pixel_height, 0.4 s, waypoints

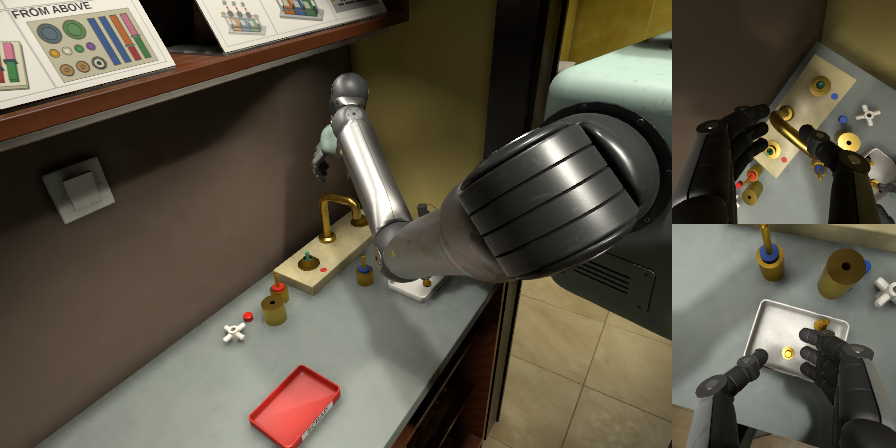R 154 601 783, -46 87 17, 34 0 94, 37, tips 0 -28 145, 23 26 146, 0 27 147, -23 26 146. L -42 431 962, -21 90 38, 96 26 -8, 35, tips 0 27 145, 23 -25 147, 0 -26 147, -23 -26 147. Base. Camera 664, -5 51 86, 100 9 0

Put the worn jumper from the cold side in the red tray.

R427265061502495500490t500505500i500495500m500495500r500495500 L353180175509468484487t500493499i500504499m500505499r500504499 B500500500
